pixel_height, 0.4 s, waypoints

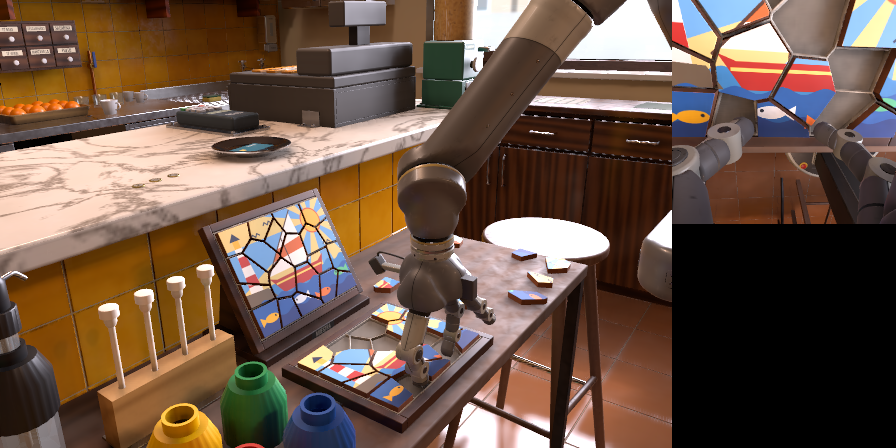R 134 478 754, 5 100 7, 62 -9 78, 59, tips 0 -42 176, 30 124 158, 0 40 178, -30 124 157. Base. Camera 517, -1 33 94, 100 3 0

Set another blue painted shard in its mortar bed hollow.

R433346056499499501503t500498500i500503497m500502500r500500500 B500500500
